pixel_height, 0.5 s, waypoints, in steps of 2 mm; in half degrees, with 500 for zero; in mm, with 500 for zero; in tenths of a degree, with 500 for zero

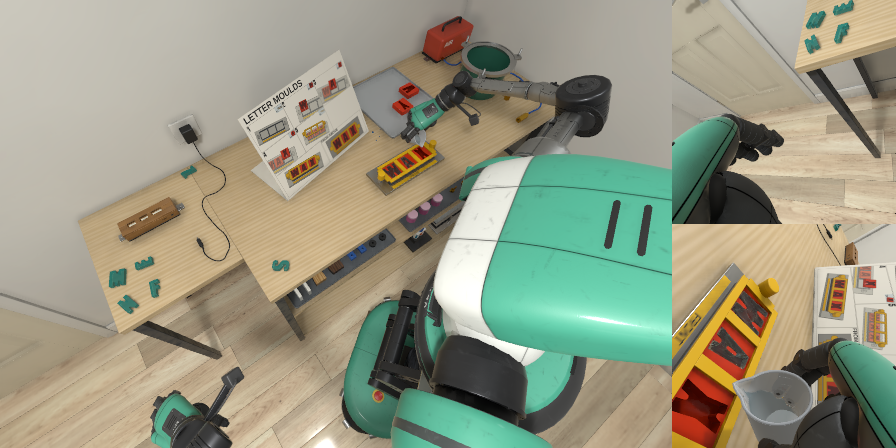R 256 826 799, -16 95 26, -86 -1 -50, 38, tips 15 20 124, 24 73 125, 6 74 125, -10 43 56, -22 42 51. L -284 743 -12, 0 100 0, 93 0 -37, 96, tips 15 12 123, 21 -106 124, 4 -106 125, -13 -107 122, -28 -104 102. Base. Camera 1713, -1 88 48, 100 1 0

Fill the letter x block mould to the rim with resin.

R417134442519500510485t501510498i500495499m500496499r500500500l500500500 L197409485500500500500 B500500500
